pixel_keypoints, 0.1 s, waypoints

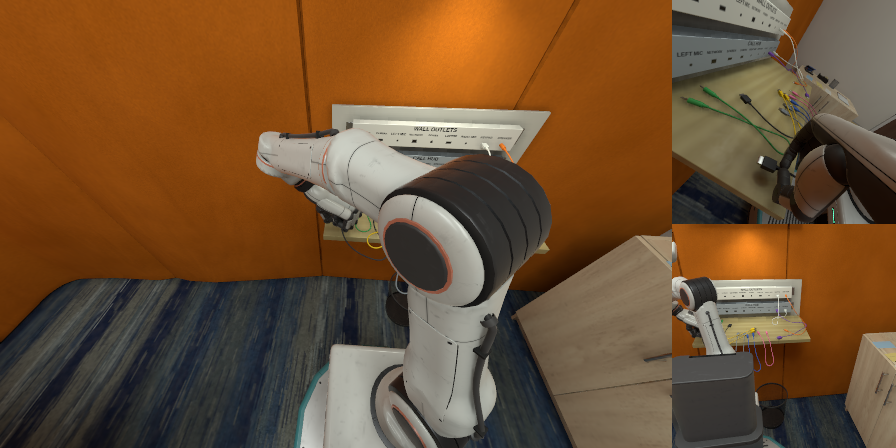R 16 -2 697, 4 63 77, 100 4 -7, 0, tips 24 55 155, 27 75 157, 9 62 97, -14 59 86, -30 57 78. Base. Camera 1418, 0 -67 -74

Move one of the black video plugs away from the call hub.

R503450529501492525507492525t501504498i501496498m500500500r500500499l501500499 B500500500
